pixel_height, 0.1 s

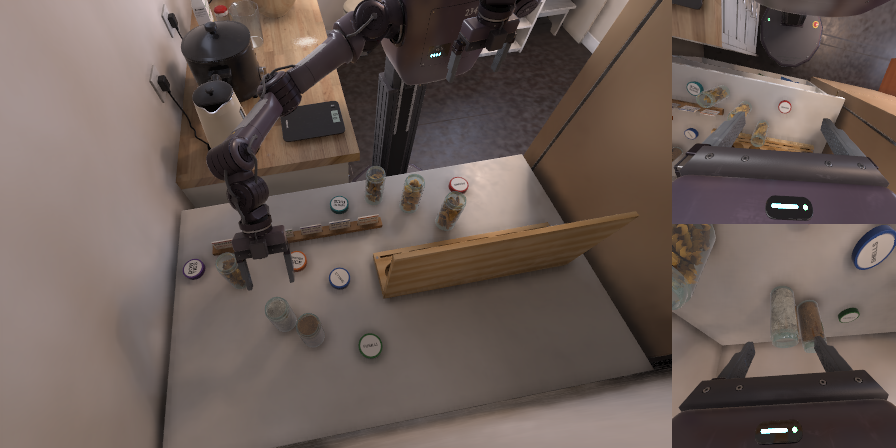R -181 700 255, 12 77 -63, 98 0 18, 86. L 314 512 715, 0 100 0, 96 0 29, 110. Base. Camera 862, -4 87 50, 100 4 0

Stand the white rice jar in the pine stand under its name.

R270281158 L473070350 B500500500
